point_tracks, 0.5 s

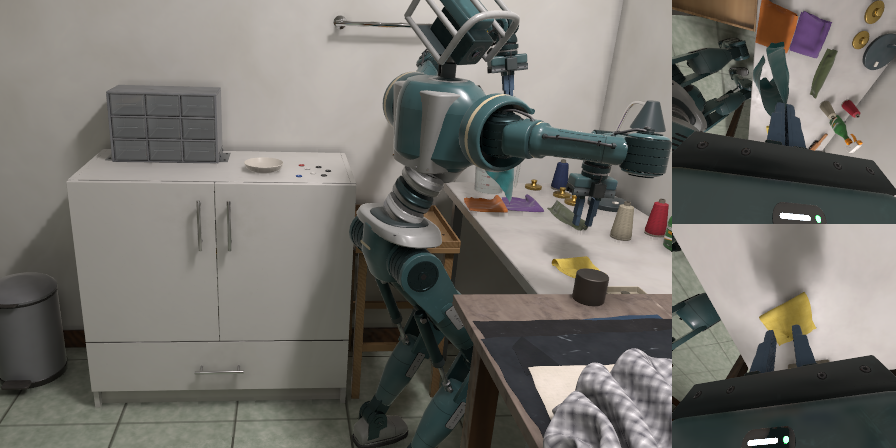R 646 -8 1609, -10 94 34, 99 7 10, 24. L 530 -394 1890, 11 96 24, 99 -12 4, 1. Base. Camera 1416, 4 -94 -35
0: (592.9, 175.8, 1.569)
1: (573.8, 219.3, 1.607)
2: (589.7, 220.5, 1.612)
10: (505.9, 54.6, 1.861)
11: (511.0, 94.4, 1.890)
12: (504.1, 95.2, 1.889)
base: (0.000, 0.000, 0.000)

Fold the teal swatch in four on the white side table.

0: (592.9, 175.9, 1.569)
1: (573.8, 219.4, 1.607)
2: (589.6, 220.6, 1.612)
10: (537.4, 68.2, 1.832)
11: (537.2, 108.7, 1.869)
12: (530.8, 108.9, 1.868)
